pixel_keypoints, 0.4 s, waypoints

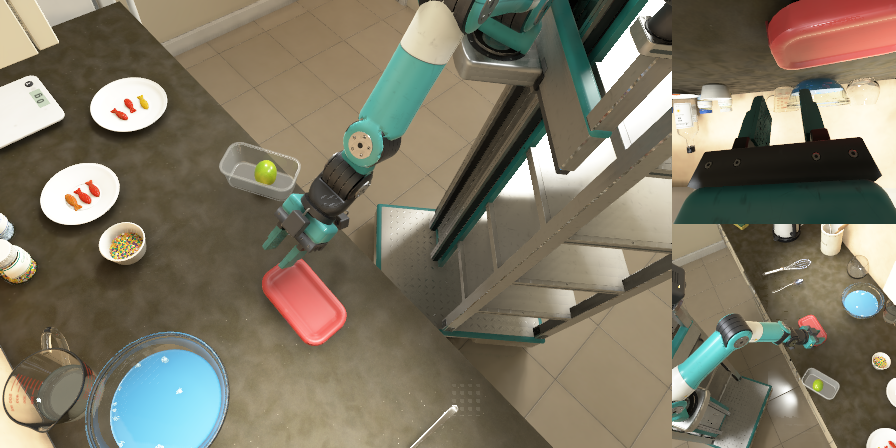R -100 51 767, -64 71 30, 66 70 -26, 36. Camera 1696, 8 -48 -87

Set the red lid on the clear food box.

R486473499435527499454561498
